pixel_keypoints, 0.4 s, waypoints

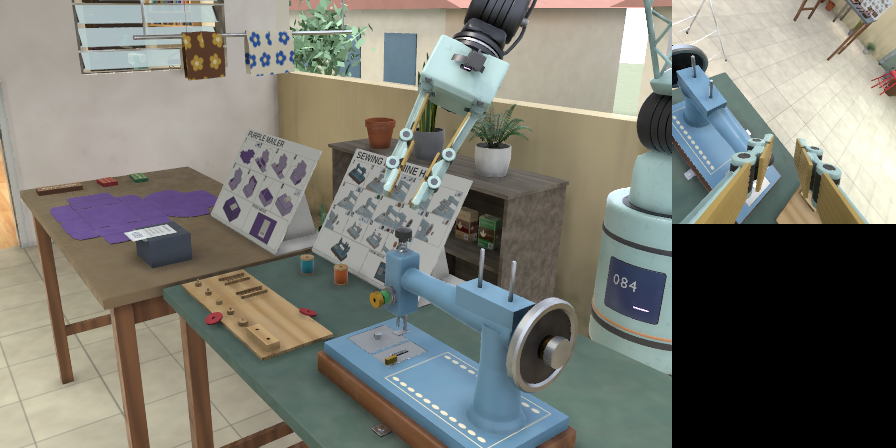R 110 -58 965, -46 87 -18, -89 -44 14, 35. Base. Camera 610, -1 -95 -32

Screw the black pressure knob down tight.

R596341504582450512555425482 B500500500
